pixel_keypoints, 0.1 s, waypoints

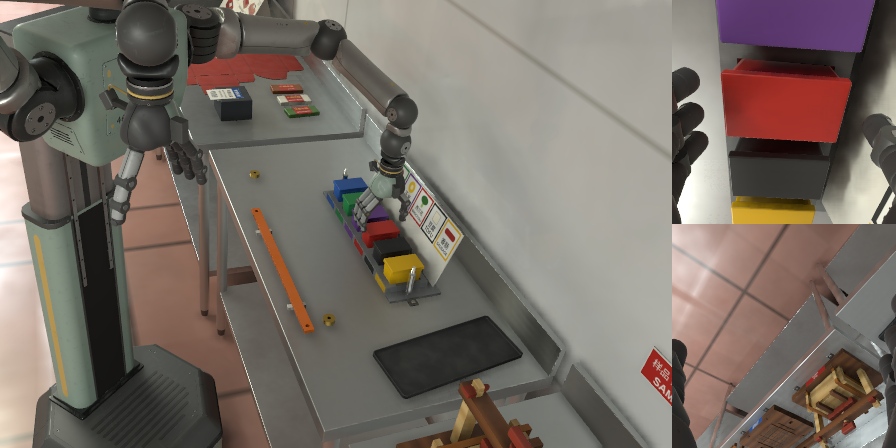R -260 -48 969, -11 81 58, 49 -46 74, 126, tips 0 -75 145, 23 74 147, 0 74 147, -23 74 147. L 121 -13 1772, -11 81 58, 93 -13 35, 104, tips 0 62 145, 23 -60 147, 0 -60 146, -23 -60 147. Base. Camera 1101, 11 -81 -58

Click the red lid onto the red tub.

R316338500284483500354418500i500500500m500500500r500500500 L551434500563488498526495501t500491500i500508500m500509500r500508500 B500500500
